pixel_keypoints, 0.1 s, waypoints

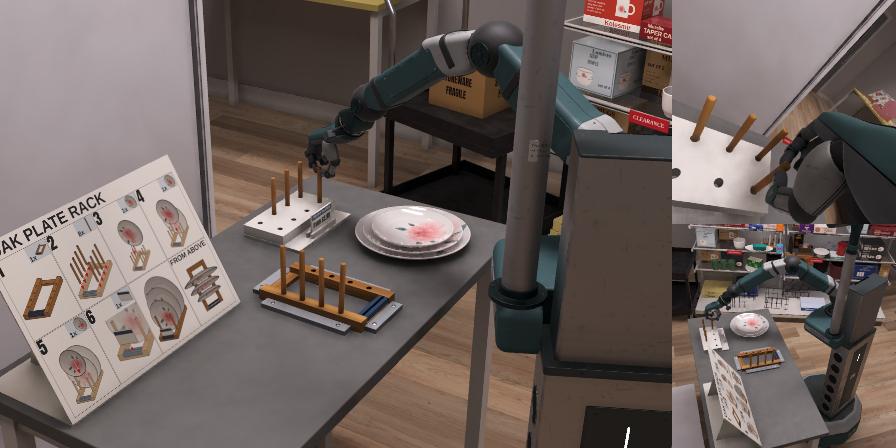R -35 -105 2083, -12 88 46, -58 -44 69, 1, tips 18 34 107, 19 57 108, 6 44 74. Base. Camera 939, 0 -89 -45

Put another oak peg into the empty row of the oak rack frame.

R489349500485428501481424499t500500499i500499499m500500499
